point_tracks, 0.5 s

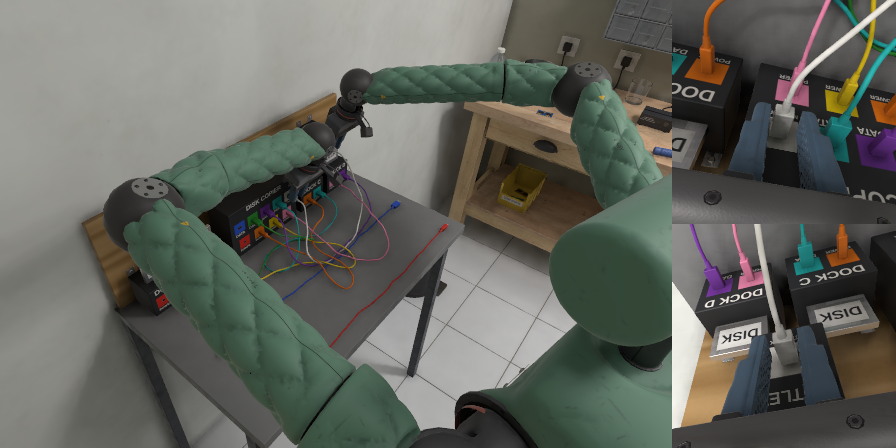R -7 -219 1302, -29 57 77, -63 49 -60, 22. L -107 -80 1256, -30 56 77, -62 50 -60, 22. Camera 875, 3 -76 -65
0: (345.6, 113.0, 1.209)
1: (337.1, 142.2, 1.314)
2: (327.8, 148.0, 1.289)
10: (306.5, 164.4, 1.164)
11: (290.2, 197.1, 1.244)
12: (300.6, 190.1, 1.269)

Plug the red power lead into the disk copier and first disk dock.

0: (367.0, 116.0, 1.168)
1: (359.7, 145.3, 1.276)
2: (348.1, 150.0, 1.255)
10: (320.2, 173.1, 1.098)
11: (300.7, 211.2, 1.165)
12: (308.7, 200.2, 1.200)
